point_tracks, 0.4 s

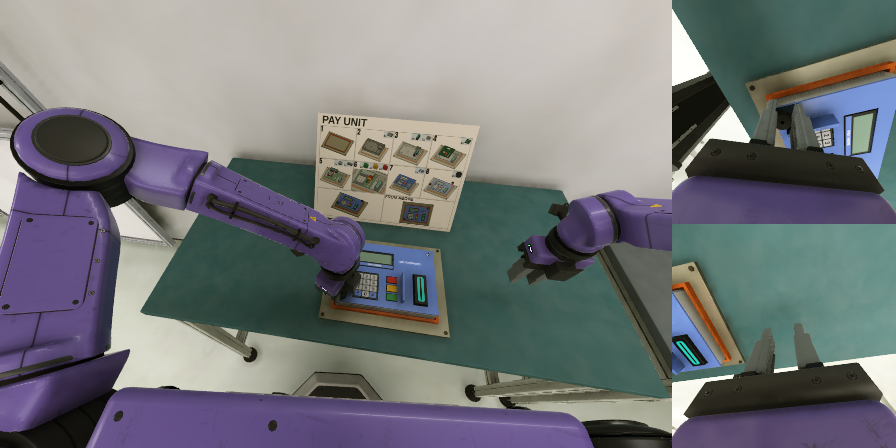R 415 116 558, 0 59 80, 99 12 -8, 30. L 5 156 591, 0 59 81, 58 -66 48, 23. Base. Camera 634, 0 -59 -81
0: (561.5, 247.3, 0.461)
1: (510.4, 273.7, 0.560)
2: (533.9, 276.7, 0.556)
10: (337.2, 266.1, 0.495)
11: (342.1, 282.3, 0.602)
12: (331.7, 296.6, 0.581)
base: (0.000, 0.000, 0.000)

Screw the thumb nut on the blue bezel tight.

0: (561.6, 247.5, 0.461)
1: (510.5, 273.8, 0.559)
2: (534.0, 276.9, 0.555)
10: (337.4, 265.9, 0.495)
11: (339.6, 286.0, 0.596)
12: (334.4, 292.4, 0.587)
